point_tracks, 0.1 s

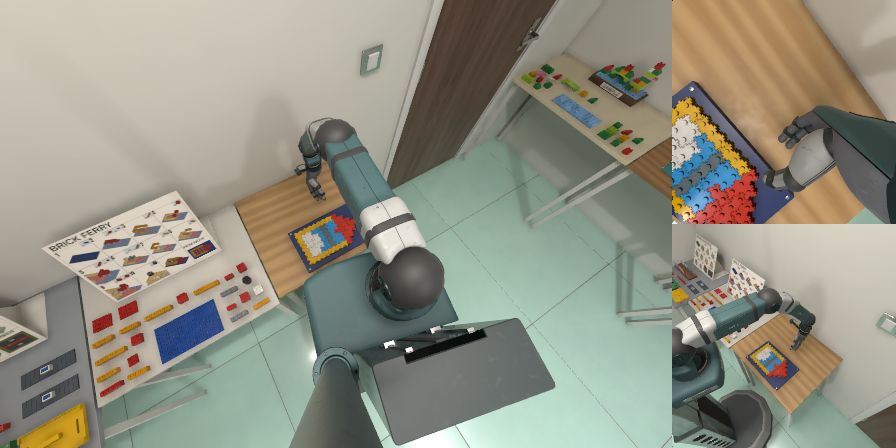R -66 -114 1062, 45 84 29, -42 -9 90, 48, tips 15 15 124, 21 78 125, 4 78 125. Base. Camera 994, 0 -42 -91
0: (306.3, 171.2, 1.027)
1: (322.7, 196.4, 1.031)
2: (316.9, 196.5, 1.092)
3: (0.015, 0.015, 0.124)
4: (0.021, 0.078, 0.125)
5: (0.004, 0.078, 0.125)
base: (0.000, 0.000, 0.000)

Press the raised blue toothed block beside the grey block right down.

0: (306.3, 171.2, 1.026)
1: (322.8, 196.4, 1.031)
2: (316.9, 196.5, 1.092)
